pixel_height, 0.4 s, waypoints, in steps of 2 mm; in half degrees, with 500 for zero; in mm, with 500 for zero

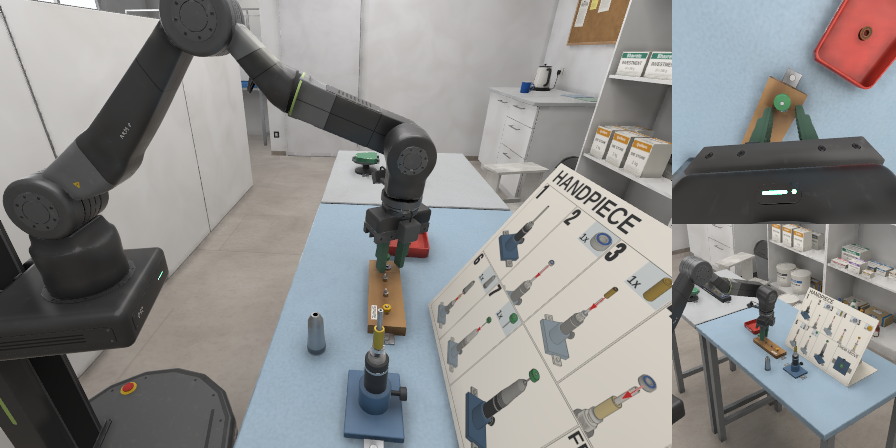R 105 367 561, -5 99 10, 90 0 43, 32. Camera 1254, 0 45 89, 100 0 0

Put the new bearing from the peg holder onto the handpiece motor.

R389264441500500500468
